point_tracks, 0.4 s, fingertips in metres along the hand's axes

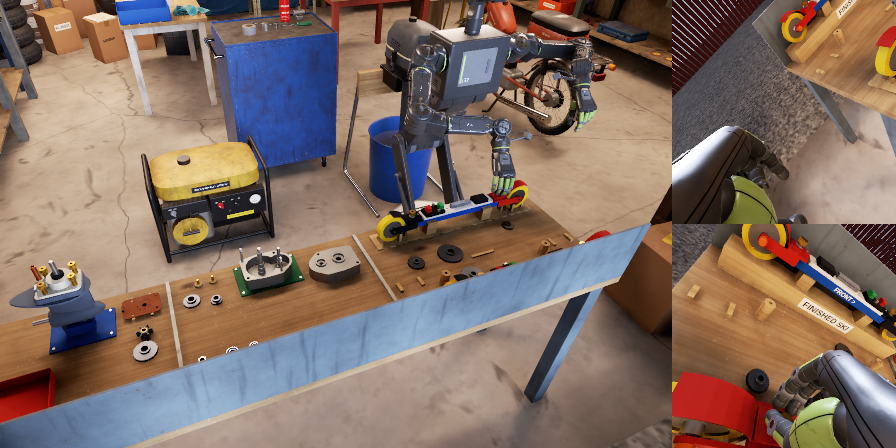R 608 -127 1713, 0 78 63, 8 63 -77, 5, tips 24 44 120, 22 63 125, 4 64 125, -12 62 121, -28 64 109. L 942 -391 1855, -2 78 63, -11 -63 77, 23, tips 15 -21 125, 15 -73 126, 6 -43 74, -10 -40 66, -21 -39 59. Base. Camera 1089, 1 -77 -64
0: (508.9, 160.1, 1.637)
1: (500.0, 186.4, 1.722)
2: (502.4, 190.3, 1.703)
3 thumb: (0.024, 0.044, 0.120)
4 index: (0.022, 0.063, 0.125)
5 middle: (0.004, 0.064, 0.125)
6 ring: (-0.012, 0.062, 0.121)
7 little: (-0.028, 0.064, 0.109)
10: (583.3, 95.7, 1.779)
11: (569.8, 121.8, 1.872)
12: (575.2, 126.9, 1.839)
13 thumb: (0.015, -0.021, 0.125)
14 index: (0.015, -0.073, 0.126)
15 middle: (0.006, -0.043, 0.074)
16 ring: (-0.010, -0.040, 0.066)
17 little: (-0.021, -0.039, 0.059)
base: (0.000, 0.000, 0.000)

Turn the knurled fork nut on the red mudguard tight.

0: (508.3, 160.2, 1.640)
1: (497.9, 184.3, 1.735)
2: (502.8, 192.2, 1.696)
3 thumb: (0.014, 0.024, 0.125)
4 index: (0.022, 0.068, 0.126)
5 middle: (0.004, 0.068, 0.125)
6 ring: (-0.013, 0.069, 0.121)
7 little: (-0.027, 0.070, 0.109)
10: (583.2, 95.6, 1.780)
11: (569.7, 121.8, 1.872)
12: (575.1, 126.8, 1.839)
